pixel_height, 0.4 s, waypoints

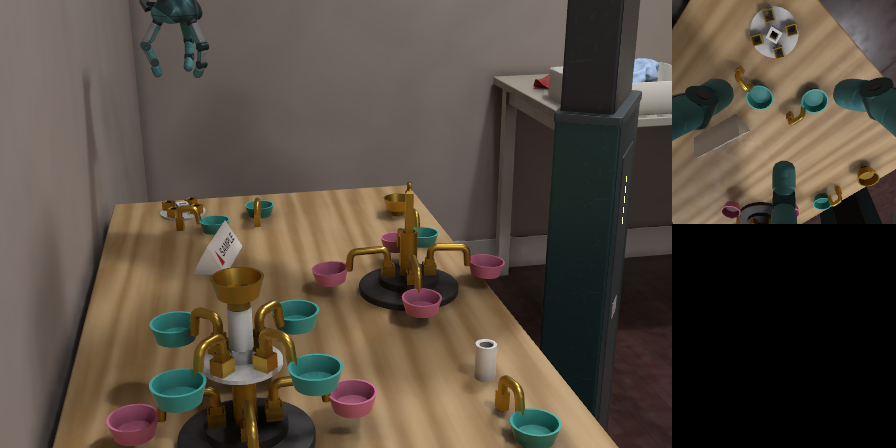R -315 293 1753, 0 100 1, 93 0 38, 75, tips 0 -46 153, 40 23 153, -39 23 153. Base. Camera 598, -1 34 94, 100 2 0

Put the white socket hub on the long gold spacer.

R184115207500500500501t500500500i500500500m500500500 B500500500
